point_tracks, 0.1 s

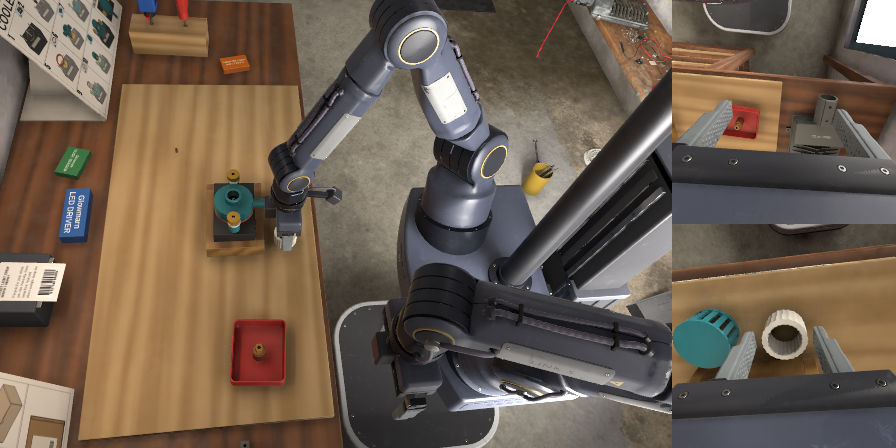R -106 15 1117, -12 51 85, 10 86 -50, 62. L 80 200 734, -12 52 84, 12 85 -51, 110. Base. Camera 1013, 12 -52 -84
0: (287.5, 198.8, 1.016)
1: (283.8, 213.8, 1.138)
2: (285.8, 247.2, 1.097)
10: (414.4, 338.2, 0.632)
11: (401.4, 416.2, 0.700)
12: (385.1, 323.1, 0.767)
base: (0.000, 0.000, 0.000)

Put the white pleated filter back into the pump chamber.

0: (288.1, 198.5, 1.016)
1: (284.1, 214.4, 1.137)
2: (286.0, 246.6, 1.097)
10: (414.3, 338.2, 0.632)
11: (401.3, 416.2, 0.700)
12: (385.0, 323.1, 0.767)
